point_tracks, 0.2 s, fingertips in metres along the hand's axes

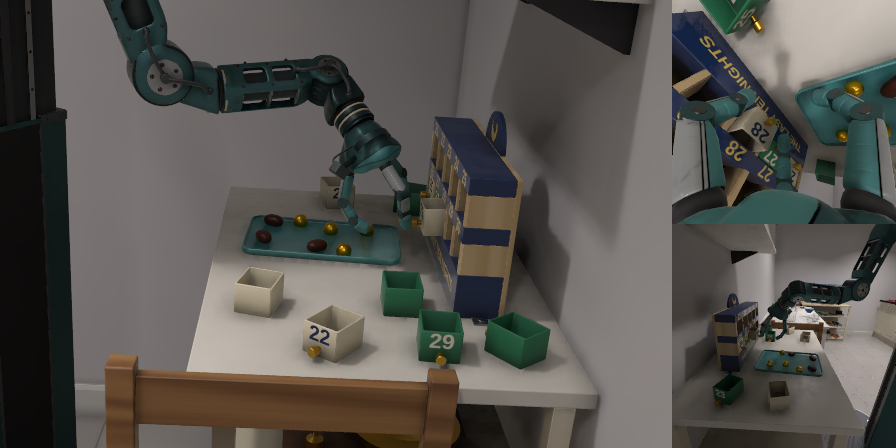R 88 -12 1454, 32 90 31, -44 -15 88, 74, tips 0 -46 153, 39 22 152, -39 23 153. Base. Camera 583, 7 -93 -35
0: (366.5, 146.8, 1.417)
1: (404.2, 219.5, 1.412)
2: (375.2, 211.3, 1.495)
3 thumb: (0.000, -0.046, 0.153)
4 index: (0.039, 0.022, 0.152)
5 middle: (-0.039, 0.023, 0.153)
base: (0.000, 0.000, 0.000)

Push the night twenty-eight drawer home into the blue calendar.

0: (369.8, 154.4, 1.406)
1: (401.2, 230.7, 1.401)
2: (373.6, 219.6, 1.485)
4 index: (0.038, 0.022, 0.152)
5 middle: (-0.040, 0.023, 0.152)
